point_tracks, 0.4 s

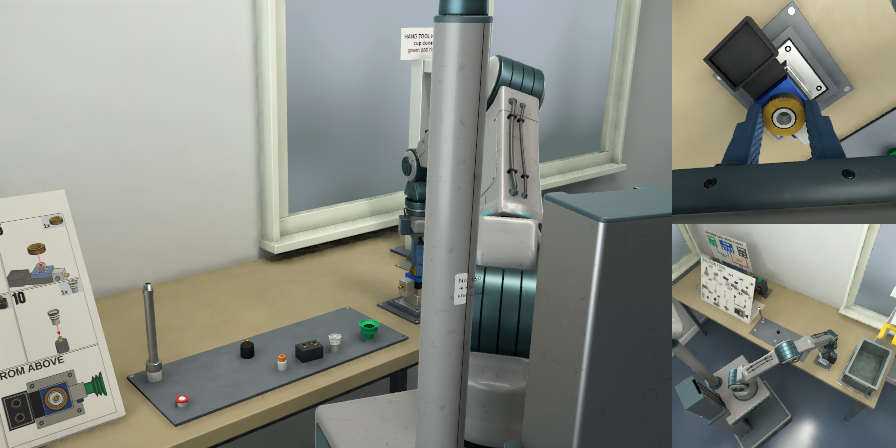R 178 92 1499, 0 96 29, 6 29 -95, 34. Base. Camera 610, 1 -96 -29
0: (420.2, 212.3, 1.464)
1: (415.7, 261.8, 1.525)
2: (420.2, 270.7, 1.473)
base: (0.000, 0.000, 0.000)

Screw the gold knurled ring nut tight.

0: (420.4, 212.8, 1.465)
1: (421.4, 265.6, 1.506)
2: (415.2, 267.8, 1.493)
